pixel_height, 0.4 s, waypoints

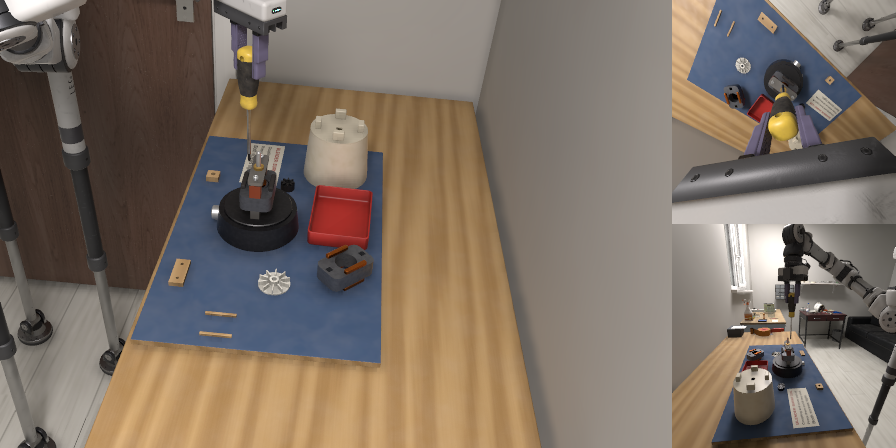R -97 492 1018, 0 100 0, -74 0 68, 32. Base. Camera 827, 5 61 79, 100 -8 0

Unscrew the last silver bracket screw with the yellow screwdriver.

R252059335500606500468 B500500500
